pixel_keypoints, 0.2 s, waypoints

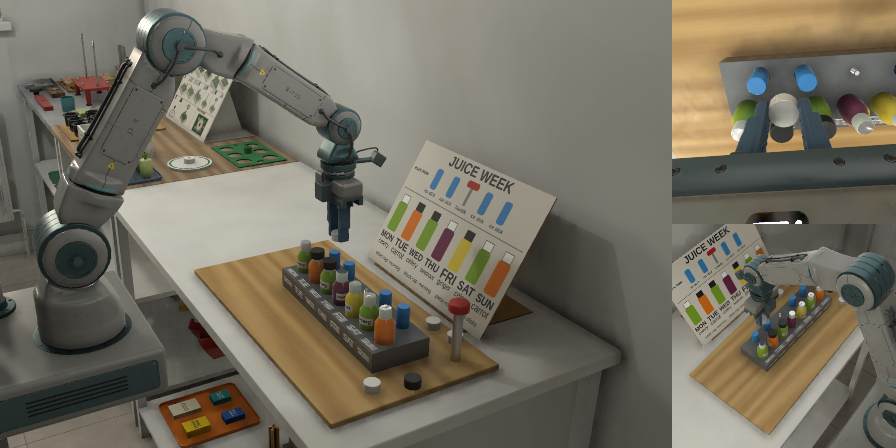R 5 17 1484, 0 92 38, 49 33 -80, 28. Base. Camera 1576, 1 -92 -38

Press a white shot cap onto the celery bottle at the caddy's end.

R480416508478496501483501516
